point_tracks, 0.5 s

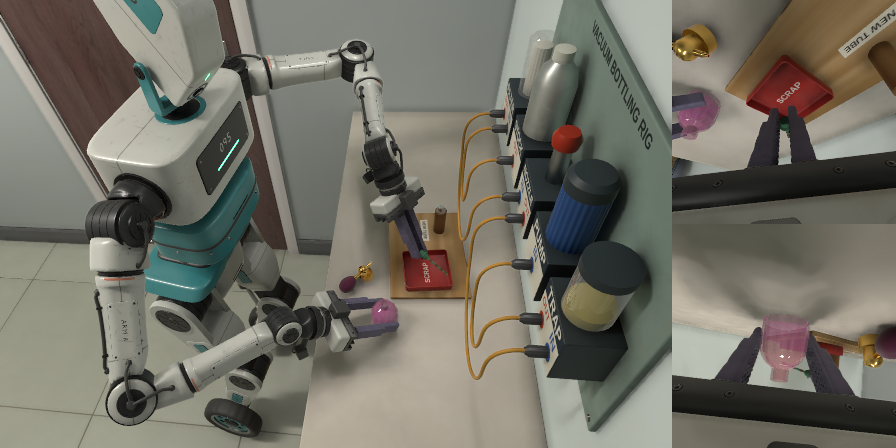R 113 208 1127, 84 1 54, -40 -66 64, 60. L 196 63 1176, 39 85 36, 70 -53 49, 13. Base. Camera 1012, -8 -67 -74
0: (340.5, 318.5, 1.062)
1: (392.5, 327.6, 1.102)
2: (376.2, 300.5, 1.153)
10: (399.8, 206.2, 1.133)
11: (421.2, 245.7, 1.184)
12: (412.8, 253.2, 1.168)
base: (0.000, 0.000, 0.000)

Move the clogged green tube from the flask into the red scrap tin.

0: (340.6, 318.6, 1.062)
1: (391.0, 325.0, 1.106)
2: (377.7, 302.8, 1.148)
10: (399.5, 208.9, 1.145)
11: (420.8, 248.4, 1.193)
12: (415.3, 253.2, 1.184)
